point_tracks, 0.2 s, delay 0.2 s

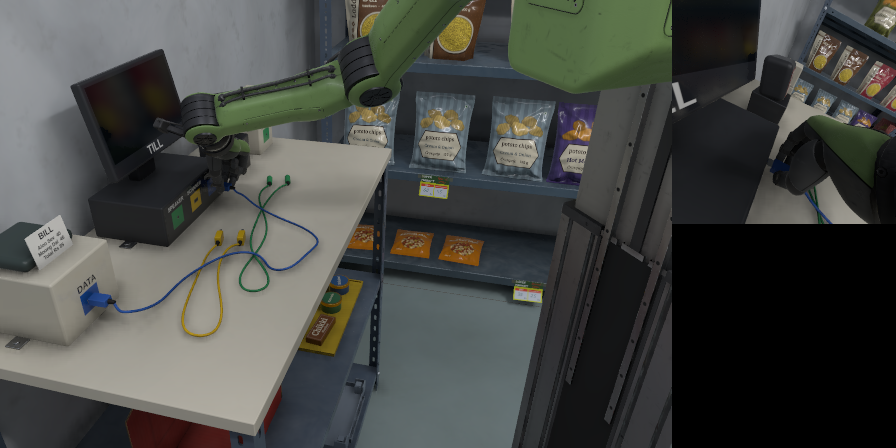R -224 -80 1147, -12 79 60, 33 -54 78, 12, tips 17 36 124, 23 63 125, 7 63 125, -10 43 56. Base. Camera 539, 0 -87 -49
0: (223.6, 130.0, 1.075)
1: (219.4, 187.2, 1.135)
2: (227.1, 179.4, 1.160)
3: (0.017, 0.036, 0.124)
4: (0.023, 0.063, 0.125)
5: (0.007, 0.063, 0.125)
6: (-0.010, 0.043, 0.056)
base: (0.000, 0.000, 0.000)

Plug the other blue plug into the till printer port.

0: (220.5, 129.5, 1.077)
1: (217.7, 185.2, 1.141)
2: (222.5, 180.4, 1.156)
3: (0.020, 0.063, 0.112)
4: (0.021, 0.047, 0.119)
5: (0.006, 0.051, 0.120)
